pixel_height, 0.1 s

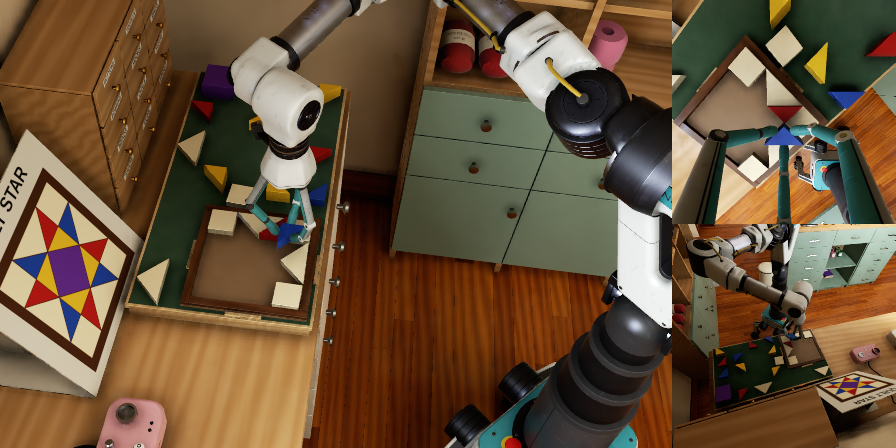R -14 1074 823, 0 100 0, 99 0 15, 22, tips 0 -17 199, 15 8 199, -16 9 199. Base. Camera 1165, 5 79 61, 100 -6 0

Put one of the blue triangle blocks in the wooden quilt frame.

R288231088500500500486t500507498i490495497m510494497 B500500500
